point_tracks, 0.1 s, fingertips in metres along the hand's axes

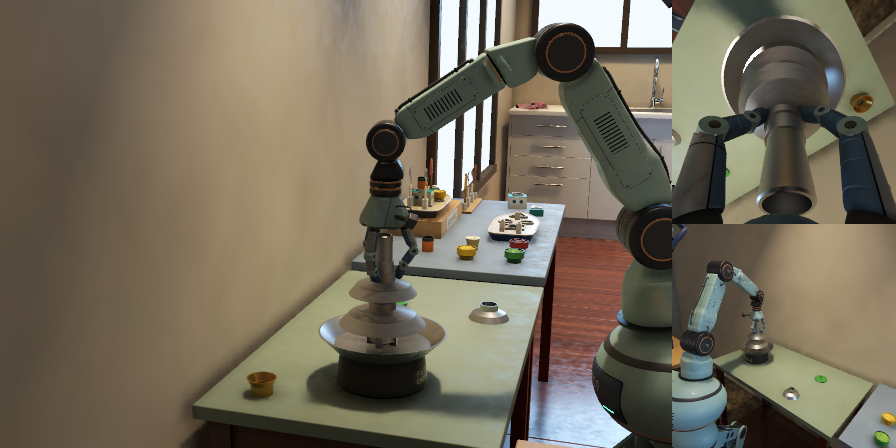R 91 91 1590, -1 98 21, -100 -1 1, 42, tips 0 -28 146, 26 15 147, -25 15 147. Base. Camera 650, 0 -98 -21
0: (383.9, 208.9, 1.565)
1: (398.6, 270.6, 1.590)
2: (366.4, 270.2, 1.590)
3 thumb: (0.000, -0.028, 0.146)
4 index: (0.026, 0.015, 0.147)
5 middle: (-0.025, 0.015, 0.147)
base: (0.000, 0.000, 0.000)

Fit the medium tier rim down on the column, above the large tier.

0: (383.9, 210.8, 1.566)
1: (394.7, 272.4, 1.591)
2: (370.4, 272.0, 1.591)
3 thumb: (0.000, -0.018, 0.143)
4 index: (0.009, 0.007, 0.141)
5 middle: (-0.009, 0.008, 0.141)
